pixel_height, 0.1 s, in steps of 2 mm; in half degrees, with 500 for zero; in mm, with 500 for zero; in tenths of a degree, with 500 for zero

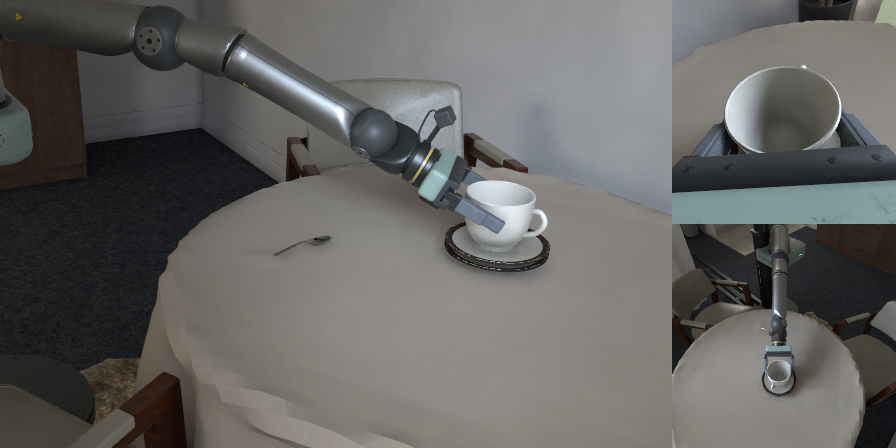R 263 493 1168, 87 44 -22, -25 0 -97, 100. Base. Camera 1295, 1 41 91, 100 -3 0

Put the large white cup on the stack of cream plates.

R497210401500500500490 B500500500
